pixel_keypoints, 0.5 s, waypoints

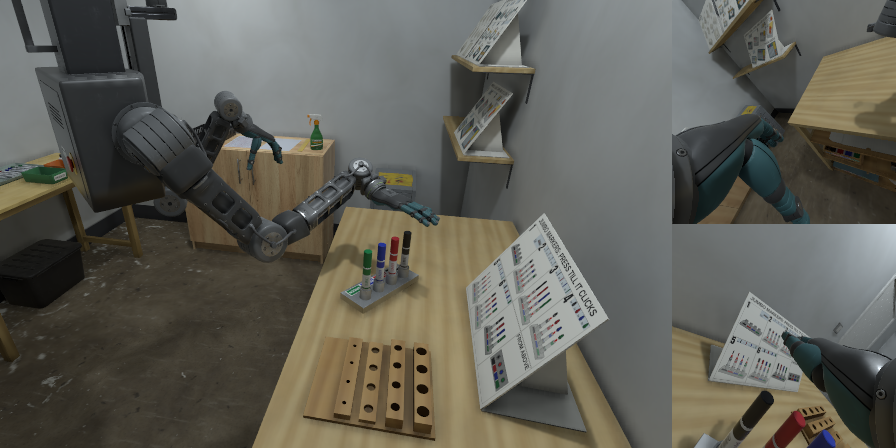R 200 24 1066, 29 95 8, 61 -12 -78, 30, tips 56 104 74, 26 144 97, 4 153 102, -18 145 98. L -238 -203 1294, -2 90 44, -76 28 -59, 96, tips 15 12 123, 21 -106 124, 4 -106 125, -13 -107 122. Camera 669, 2 -90 -44

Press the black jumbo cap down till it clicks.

R534424476538491479554486472t500500500i500500500r501500500 L426355500413413500443404500
